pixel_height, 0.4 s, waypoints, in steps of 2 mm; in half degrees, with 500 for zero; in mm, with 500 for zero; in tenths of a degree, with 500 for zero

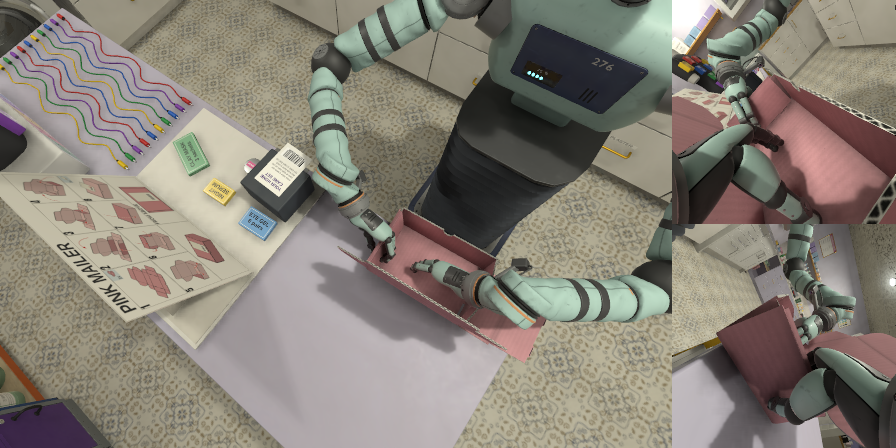R 31 714 179, -1 89 -46, 79 -27 -56, 12, tips 12 28 103, 17 53 104, 5 54 106. L 155 728 123, -3 100 1, 85 3 -52, 81, tips 13 10 103, 18 -89 104, 3 -90 105. Base. Camera 1591, -8 94 33, 100 9 0

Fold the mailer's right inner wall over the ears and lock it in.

R378253439511499517503t500498500i499501500m500501500 L437278428499501497500t500501499i500500500m502501501 B500500500
